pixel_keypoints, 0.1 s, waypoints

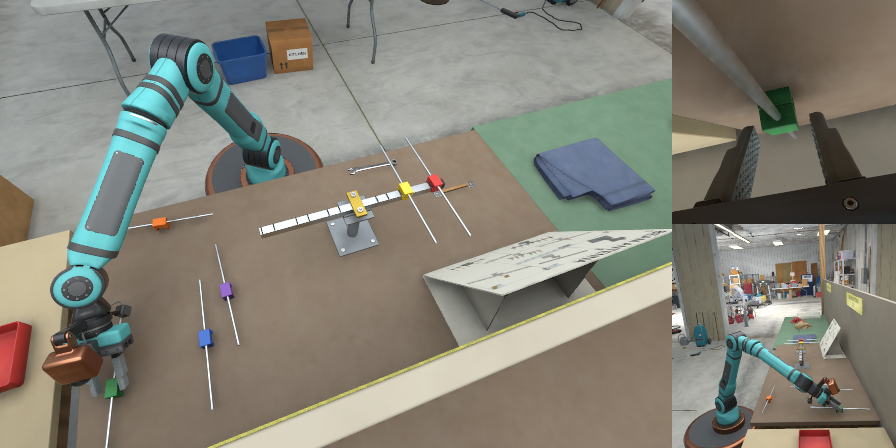R -478 342 660, 18 98 11, 97 -19 14, 43. Camera 788, 3 -52 -85

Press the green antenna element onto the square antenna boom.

R260661502259746503290734503
